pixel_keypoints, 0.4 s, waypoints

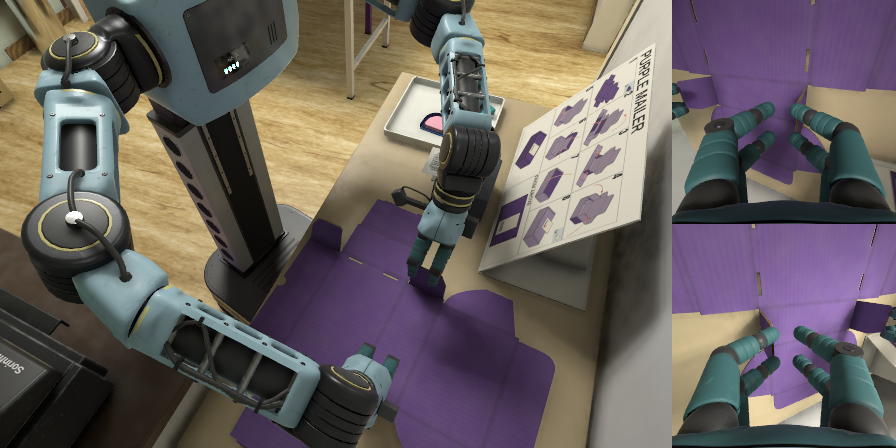R 51 232 624, 24 23 94, 43 -90 11, 14, tips 18 -12 129, 19 18 131, -19 18 131, -19 -12 129. L 155 77 725, -15 81 56, 47 -44 76, 14, tips 19 13 129, 19 -17 131, -19 -17 131, -19 14 129. Base. Camera 1535, -5 -56 -83

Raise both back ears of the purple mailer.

R527738576542717569551684557t500496501i500500500m500500500r500495502 L601516527580601501574615490t500505502i500500500m500500500r500505502 B500500500
